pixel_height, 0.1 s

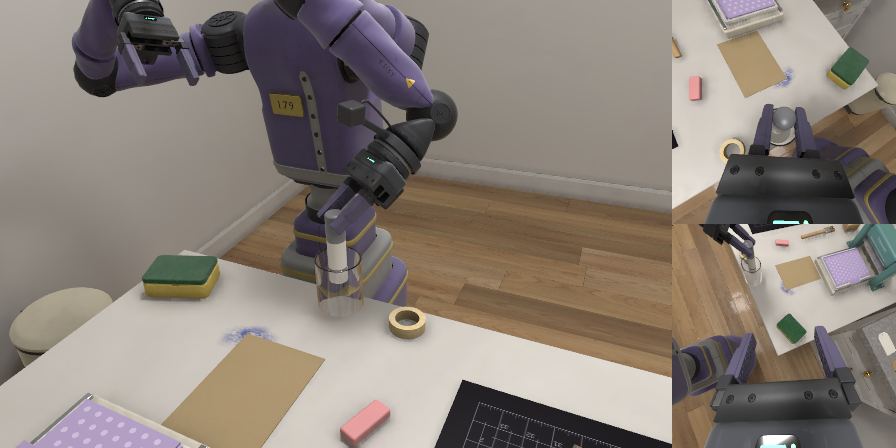R -245 174 753, 40 64 -66, -70 -25 -67, 68. L -21 323 587, -72 57 -39, -48 0 88, 24. Camera 459, -3 49 87, 100 6 0

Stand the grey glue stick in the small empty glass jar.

R165074285500500500500 L335237107501500500476
